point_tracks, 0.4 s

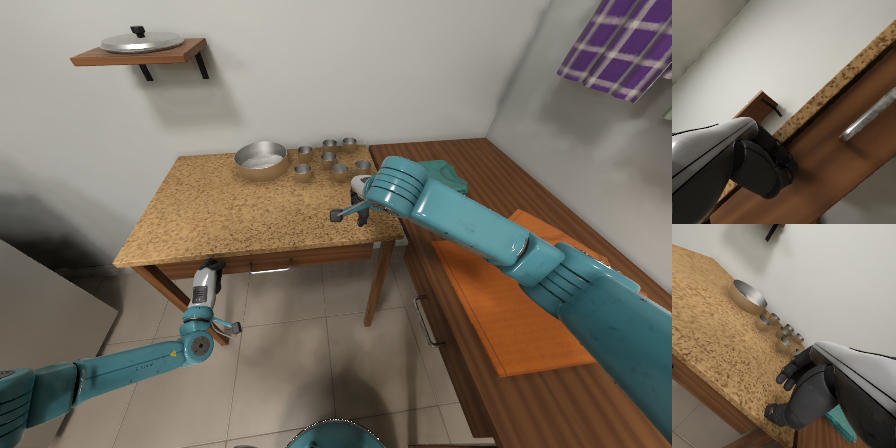R 54 -24 548, -2 57 82, -12 -82 56, 31, tips 15 24 124, 21 70 126, 4 70 125. L -337 124 685, -11 -29 95, 7 95 30, 0, tips 12 -42 120, 23 -47 124, 3 -48 125. Base. Head 0 47. Camera 1308, 0 -68 -73
0: (364.3, 174.7, 0.449)
1: (360.0, 221.6, 0.534)
2: (356.2, 204.1, 0.562)
3: (0.015, 0.024, 0.124)
4: (0.021, 0.070, 0.126)
5: (0.004, 0.070, 0.125)
10: (201.3, 288.4, 0.571)
11: (219.8, 268.6, 0.688)
12: (218.3, 262.5, 0.682)
13: (0.012, -0.042, 0.120)
14: (0.023, -0.047, 0.124)
15: (0.003, -0.048, 0.125)
base: (0.000, 0.000, 0.000)
head: (0.000, 0.819)

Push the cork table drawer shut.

0: (364.1, 174.7, 0.450)
1: (359.9, 221.6, 0.534)
2: (356.1, 204.0, 0.563)
10: (198.7, 294.2, 0.560)
11: (217.9, 273.0, 0.677)
12: (216.4, 266.8, 0.671)
13: (0.012, -0.042, 0.121)
14: (0.023, -0.051, 0.126)
15: (0.002, -0.053, 0.126)
base: (0.000, 0.000, -0.001)
head: (0.000, 0.822)
